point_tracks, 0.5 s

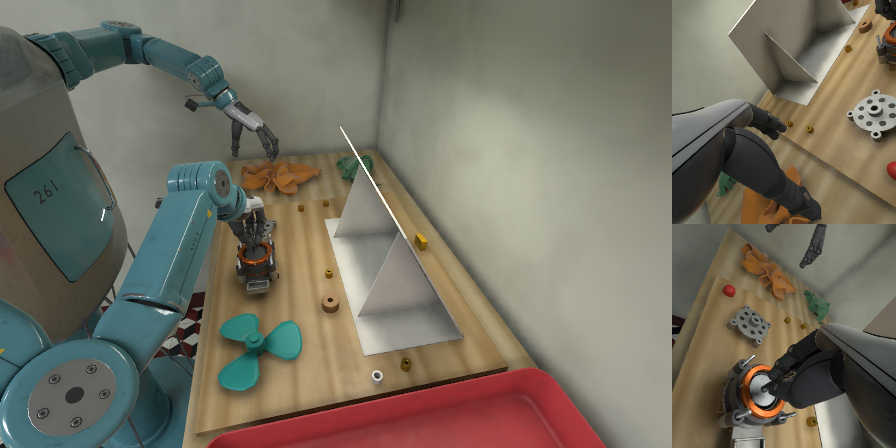R -175 34 671, 1 79 61, 31 -58 75, 0, tips 16 41 124, 24 56 126, 6 53 125. L -226 -192 888, -1 80 60, -98 -12 16, 94, tips 15 8 124, 24 -101 125, 6 -101 125. Base. Camera 547, 1 -80 -60
0: (239.5, 190.2, 0.597)
1: (248.1, 242.6, 0.663)
2: (253.0, 236.6, 0.678)
3: (0.016, 0.041, 0.124)
4: (0.024, 0.056, 0.126)
5: (0.006, 0.053, 0.125)
10: (245.7, 108.7, 0.817)
11: (233.3, 151.2, 0.897)
12: (272.4, 154.9, 0.879)
13: (0.015, 0.008, 0.124)
14: (0.024, -0.101, 0.125)
15: (0.006, -0.101, 0.125)
base: (0.000, 0.000, 0.000)

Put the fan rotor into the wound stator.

0: (239.6, 190.7, 0.598)
1: (244.2, 247.9, 0.652)
2: (256.7, 232.5, 0.691)
3: (0.015, 0.023, 0.124)
4: (0.024, 0.071, 0.125)
5: (0.006, 0.071, 0.125)
10: (245.6, 108.6, 0.817)
11: (233.2, 151.1, 0.897)
12: (272.2, 154.9, 0.879)
13: (0.015, 0.008, 0.125)
14: (0.023, -0.101, 0.125)
